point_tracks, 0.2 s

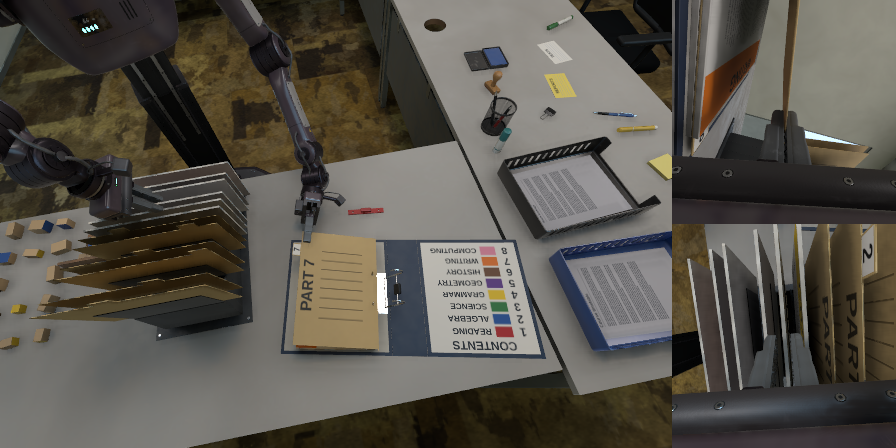R -387 -44 685, 33 24 91, 18 93 -31, 13. L -80 41 880, -7 88 -47, 17 -45 -88, 1. Base. Camera 1616, -5 -45 -89
0: (97.9, 182.5, 0.575)
1: (154.2, 195.3, 0.690)
2: (154.4, 209.3, 0.680)
10: (310.6, 200.9, 0.936)
11: (306.4, 236.5, 0.871)
12: (305.7, 239.6, 0.889)
base: (0.000, 0.000, 0.000)

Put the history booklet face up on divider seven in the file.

0: (104.6, 185.9, 0.590)
1: (158.5, 197.9, 0.705)
2: (158.7, 211.6, 0.695)
10: (310.9, 200.9, 0.936)
11: (307.5, 233.3, 0.853)
12: (305.5, 242.3, 0.907)
